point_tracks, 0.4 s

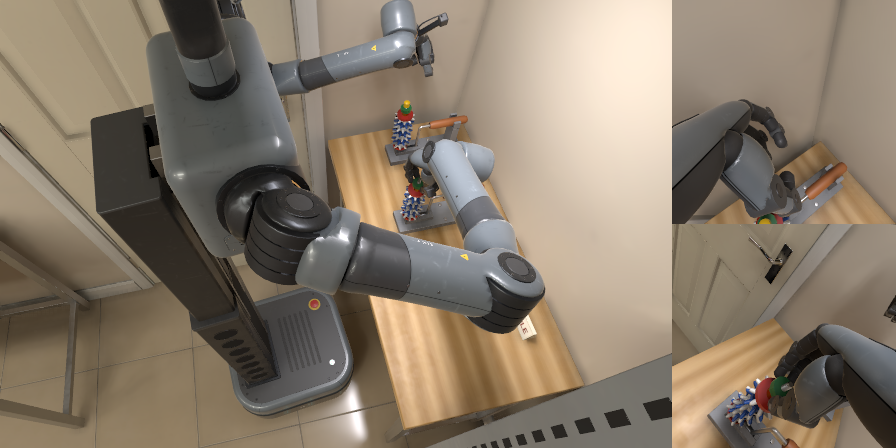R 200 -100 1103, 1 47 88, -50 -76 41, 22, tips 16 28 123, 25 65 125, 6 66 124, -13 40 59. L 241 -399 1169, 45 62 64, -4 74 -68, 17, tips 17 -23 108, 26 -69 109, 6 -44 75, -13 -40 66. Base. Camera 1129, -2 -49 -87
0: (425.8, 151.3, 0.997)
1: (422.5, 187.9, 1.095)
2: (412.6, 175.4, 1.112)
3: (0.016, 0.028, 0.123)
4: (0.025, 0.065, 0.125)
5: (0.006, 0.066, 0.124)
6: (-0.013, 0.040, 0.059)
10: (412.7, 25.6, 1.092)
11: (429.5, 71.1, 1.157)
12: (428.2, 63.9, 1.182)
13: (0.017, -0.023, 0.108)
14: (0.026, -0.069, 0.109)
15: (0.006, -0.044, 0.075)
16: (-0.013, -0.040, 0.066)
base: (0.000, 0.000, 0.000)

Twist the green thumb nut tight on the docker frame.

0: (425.3, 151.2, 0.997)
1: (417.2, 185.8, 1.096)
2: (416.6, 176.8, 1.109)
3: (0.019, 0.044, 0.119)
4: (0.024, 0.058, 0.122)
5: (0.006, 0.058, 0.122)
6: (-0.013, 0.041, 0.058)
10: (412.7, 25.6, 1.093)
11: (429.5, 71.0, 1.158)
12: (428.1, 63.8, 1.182)
14: (0.027, -0.069, 0.109)
